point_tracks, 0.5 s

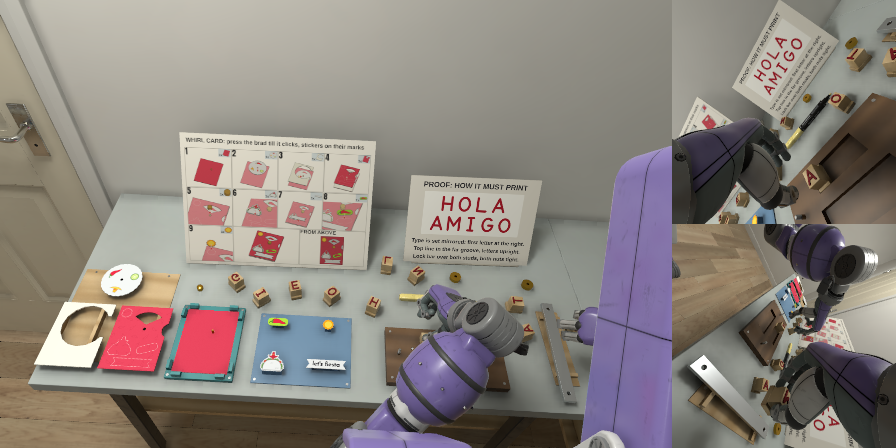R 458 203 890, 3 16 99, -99 -13 5, 21, tips 16 28 124, 24 64 125, 6 64 125, -10 43 56. L 179 198 925, -40 59 70, -5 75 -66, 36, tips 15 -22 124, 24 -73 126, 6 -72 125, -10 -40 65. Base. Camera 894, 5 -67 -74
0: (612.0, 335.0, 0.772)
1: (588.4, 332.0, 0.889)
2: (566.3, 328.9, 0.891)
3: (0.016, 0.028, 0.124)
4: (0.024, 0.064, 0.125)
5: (0.006, 0.064, 0.125)
6: (-0.010, 0.043, 0.056)
10: (462.3, 294.4, 0.841)
11: (427.3, 336.8, 0.907)
12: (425.2, 311.6, 0.944)
13: (0.015, -0.022, 0.124)
14: (0.024, -0.073, 0.126)
15: (0.006, -0.072, 0.125)
16: (-0.010, -0.040, 0.065)
base: (0.000, 0.000, 0.000)

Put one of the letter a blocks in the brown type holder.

0: (603.8, 339.8, 0.770)
1: (558.5, 334.1, 0.888)
2: (547.6, 338.8, 0.880)
3: (0.017, 0.042, 0.120)
4: (0.023, 0.057, 0.123)
5: (0.006, 0.056, 0.122)
10: (398.7, 265.6, 0.838)
11: (391.2, 311.5, 0.915)
12: (392.4, 286.8, 0.949)
15: (0.007, -0.072, 0.125)
